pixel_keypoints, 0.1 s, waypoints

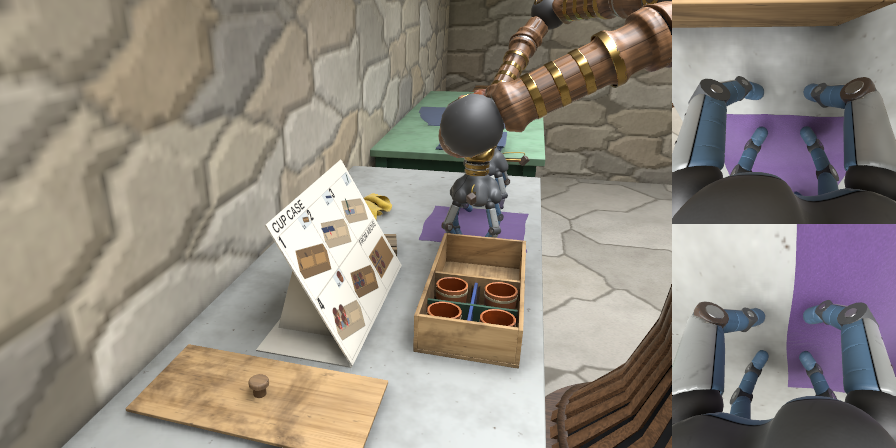R 453 -65 1724, 6 90 43, -89 24 -38, 81, tips 0 -49 179, 50 -1 178, -1 51 178, -51 0 179. L 356 43 1468, 1 95 32, -90 15 -42, 83, tips 0 51 179, 51 0 179, 0 -52 178, -51 1 178. Base. Camera 624, -3 -93 -38

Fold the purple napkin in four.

R647413499657464498633474500t500505501i495501501m501496501r506500500 L637457504619528504647519502t500495500i495500500m500505501r504499501 B501500500
